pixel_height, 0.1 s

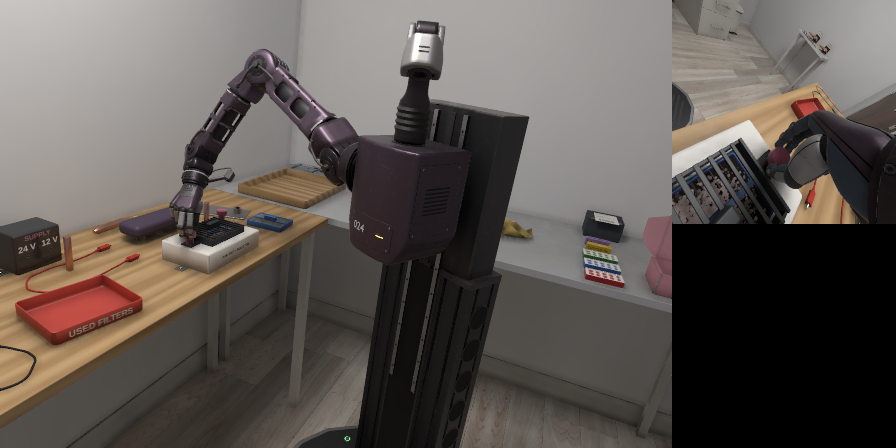R -312 453 1094, 0 100 0, -12 0 -99, 21, tips 14 22 104, 20 55 105, 4 57 105, -8 34 49, -18 34 44. Base. Camera 543, 4 34 94, 99 -11 0

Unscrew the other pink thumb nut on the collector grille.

R190231089500442500485t499519494i499492497m501491497r500501499l500500499 B500500500
